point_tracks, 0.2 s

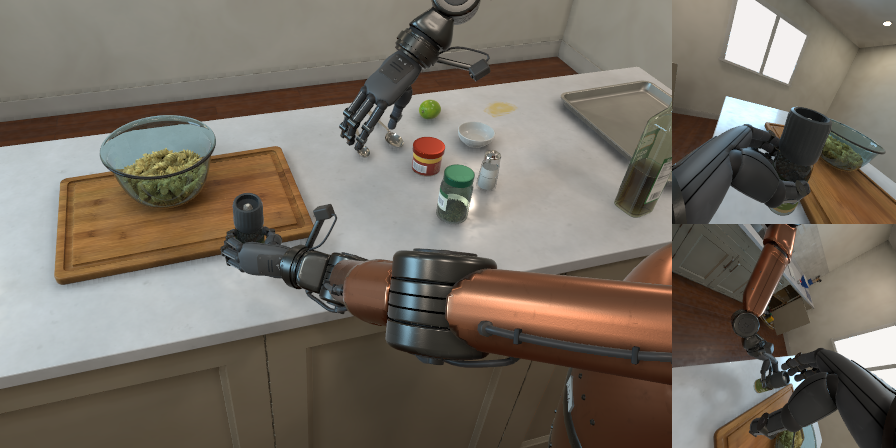R 59 -137 883, -23 65 72, -68 43 -60, 71, tips 13 -1 105, 18 82 106, 3 84 105, -10 84 102. L -141 17 969, -30 -37 88, 95 -15 26, 39, tips 13 -13 104, 18 -64 105, 3 -65 105, -11 -63 102. Camera 765, 2 -75 -66
0: (399.7, 61.9, 0.797)
1: (393.9, 120.6, 0.911)
2: (354.8, 141.2, 0.856)
3: (0.013, -0.001, 0.105)
4: (0.018, 0.082, 0.106)
5: (0.003, 0.084, 0.105)
6: (-0.010, 0.084, 0.102)
10: (262.7, 265.0, 0.863)
11: (266.3, 230.5, 0.976)
12: (230.6, 236.3, 0.961)
13: (0.013, -0.013, 0.104)
14: (0.018, -0.064, 0.105)
15: (0.003, -0.065, 0.105)
16: (-0.011, -0.063, 0.102)

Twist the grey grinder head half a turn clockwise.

0: (396.7, 71.1, 0.800)
1: (390.0, 127.7, 0.915)
2: (351.4, 150.5, 0.856)
3: (0.013, -0.004, 0.104)
4: (0.018, 0.083, 0.105)
10: (289.8, 253.1, 0.861)
11: (284.4, 218.5, 0.970)
12: (257.9, 221.8, 0.957)
13: (0.015, -0.037, 0.099)
14: (0.018, -0.050, 0.102)
15: (0.003, -0.057, 0.104)
16: (-0.010, -0.060, 0.101)
